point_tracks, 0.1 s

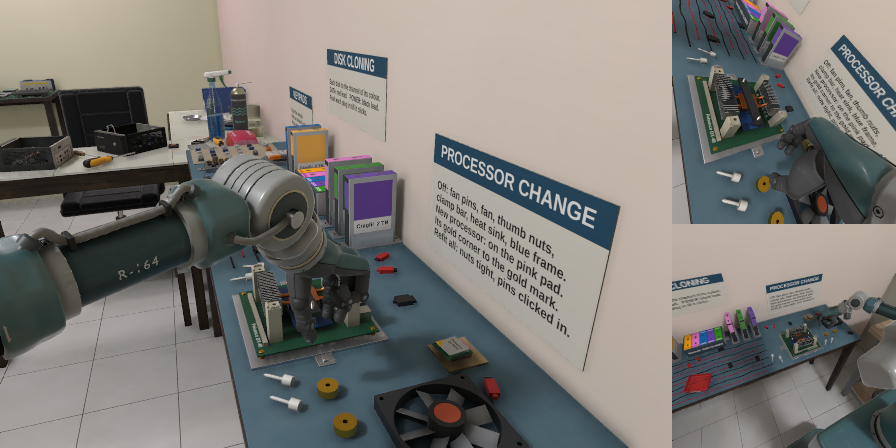R -16 119 597, 4 92 40, 53 -36 77, 35, tips 15 22 125, 24 72 126, 6 72 125, -10 41 66, -22 39 59. Base. Camera 429, -1 -92 -38
0: (316.6, 230.7, 0.549)
1: (308.8, 332.0, 0.575)
2: (333.4, 309.1, 0.618)
3: (0.015, 0.022, 0.125)
4: (0.024, 0.072, 0.126)
5: (0.006, 0.072, 0.125)
6: (-0.010, 0.041, 0.066)
7: (-0.022, 0.039, 0.059)
base: (0.000, 0.000, 0.000)

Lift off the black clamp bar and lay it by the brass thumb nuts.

0: (310.4, 207.4, 0.577)
1: (299.8, 303.3, 0.608)
2: (332.0, 286.5, 0.641)
6: (-0.010, 0.041, 0.065)
7: (-0.021, 0.039, 0.060)
